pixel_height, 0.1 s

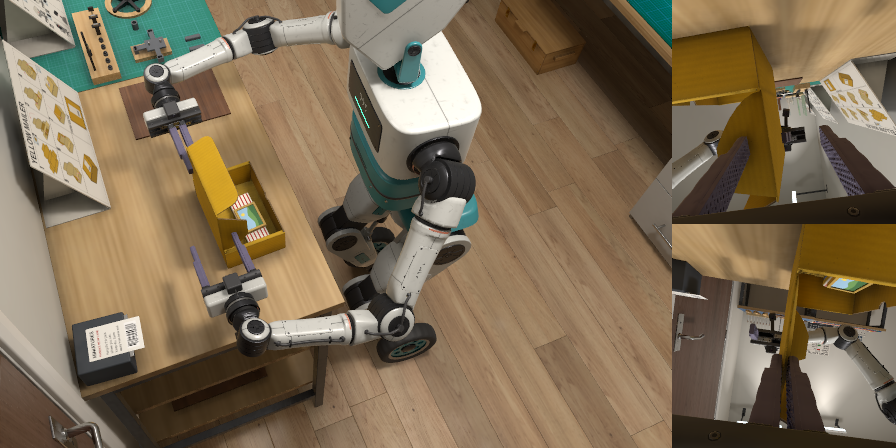R -277 1252 933, 42 17 -89, 90 0 43, 7. L -210 1283 737, -40 17 90, -91 0 -40, 85. Base. Camera 1424, 4 85 53, 100 -5 0

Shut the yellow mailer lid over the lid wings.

R192166172500502500493 L210234141500507500475 B500500500
